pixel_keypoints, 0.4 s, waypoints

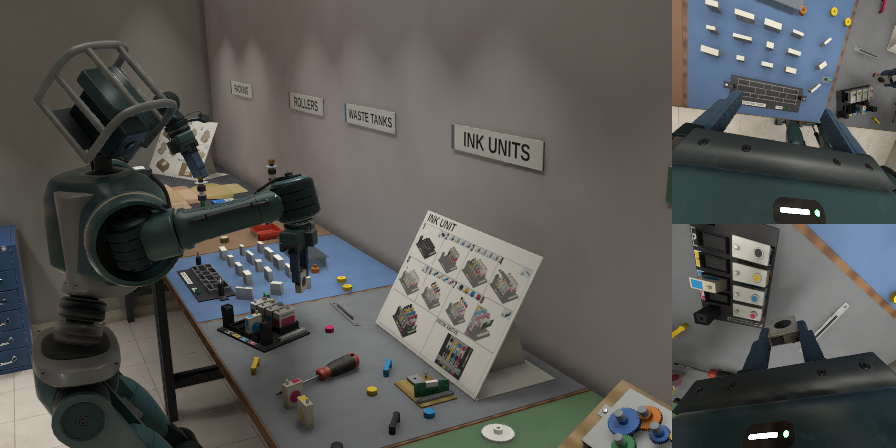R -86 122 1745, 5 96 27, 34 -27 90, 37. L -380 -141 2013, 40 89 23, 36 8 -93, 110. Base. Camera 703, -4 -96 -27

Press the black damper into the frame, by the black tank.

R397520483392596489408588477 L345364500 B500500500
